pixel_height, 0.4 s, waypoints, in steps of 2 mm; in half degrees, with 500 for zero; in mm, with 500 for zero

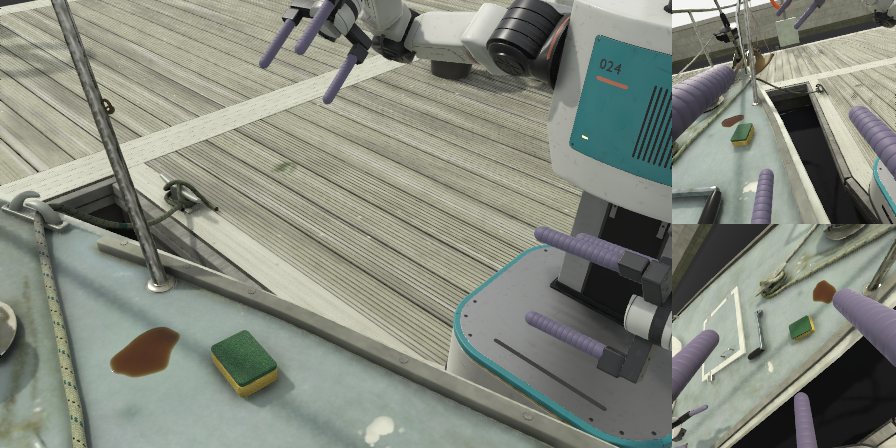R -57 336 897, -48 54 -70, -82 2 58, 116. L 249 430 536, -68 10 72, 73 -2 69, 116. Camera 1193, 0 57 82, 100 0 0

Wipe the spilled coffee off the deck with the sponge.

R279158385503531474500 L555265381500500500500
